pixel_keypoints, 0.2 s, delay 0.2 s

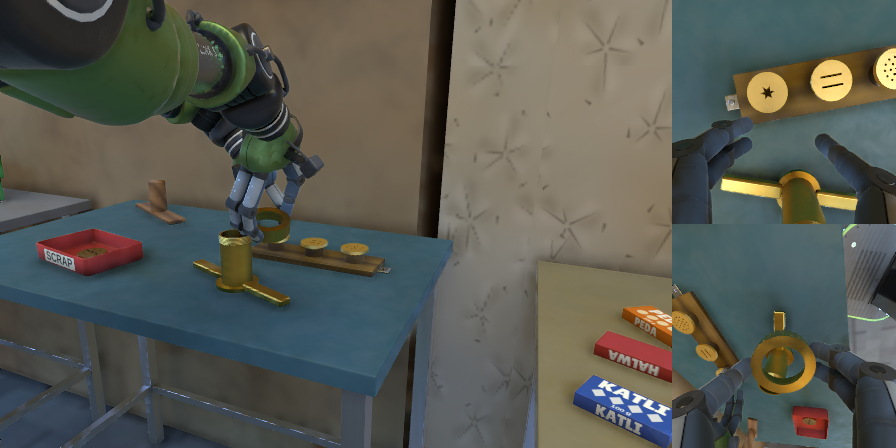R -97 -7 671, -11 83 54, -57 39 -72, 54, tips 0 -38 145, 12 33 146, -12 34 146. L -132 -1 893, 13 87 48, 79 20 -58, 63, tips 0 41 145, 12 -39 146, -12 -40 147. Base. Camera 328, 1 -96 -28

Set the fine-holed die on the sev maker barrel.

R435375500446479492418503508t500518497i500485497m500485497 L489406506511505491475491496t500500500i500500500m500500500 B500500500
